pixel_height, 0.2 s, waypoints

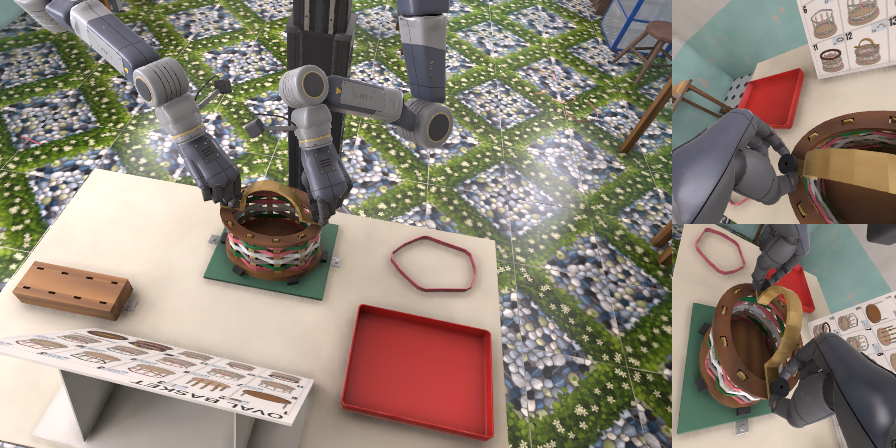R -166 663 595, 0 100 0, 73 0 -68, 9, tips 15 30 124, 15 64 125, 6 45 63, -11 42 56, -22 42 51. L 15 662 563, 0 100 -1, -44 1 90, 10, tips 14 -29 124, 15 -64 125, 7 -45 63, -10 -42 56, -22 -42 51. Base. Camera 813, 6 77 63, 100 -7 0

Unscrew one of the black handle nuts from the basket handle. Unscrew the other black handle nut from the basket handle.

R225197151500524500491t500501500i501499500m500499500r500500500l501499501 L317214151501524500490t501499500i500501500m500500501r500500500l501501501 B500500500
